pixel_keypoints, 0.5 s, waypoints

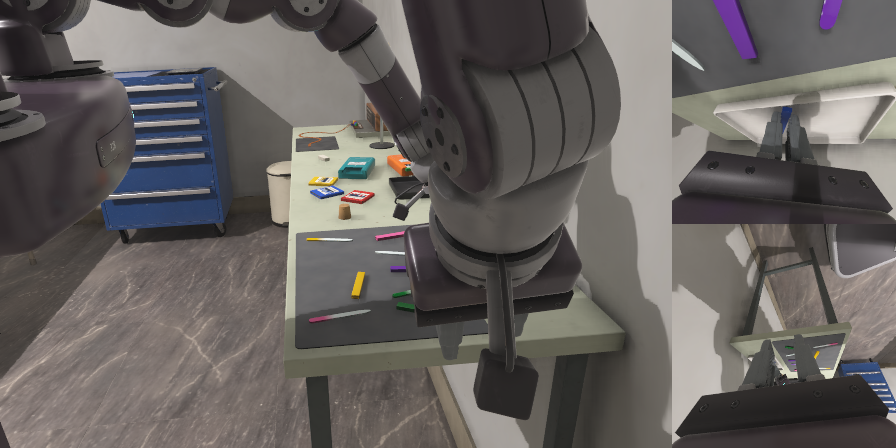R 108 86 385, 15 61 78, -99 14 7, 30. L 249 50 808, 53 84 12, 38 -36 85, 12. Base. Camera 385, -5 -92 -38

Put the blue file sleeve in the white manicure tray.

R652530503668656502604668501 L613451498650534506647552491 B500500500
